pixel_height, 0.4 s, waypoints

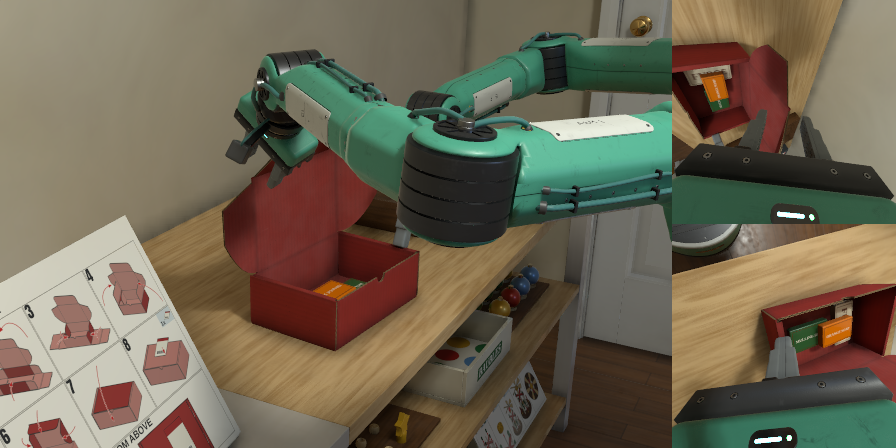R 117 571 1471, -22 92 -32, -51 -39 -77, 0. L -96 401 1309, -24 72 65, -67 -61 43, 46. Base. Camera 664, 1 35 94, 100 -2 0

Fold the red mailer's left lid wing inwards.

R401245082501500499500 L228180244484500469500 B500500500
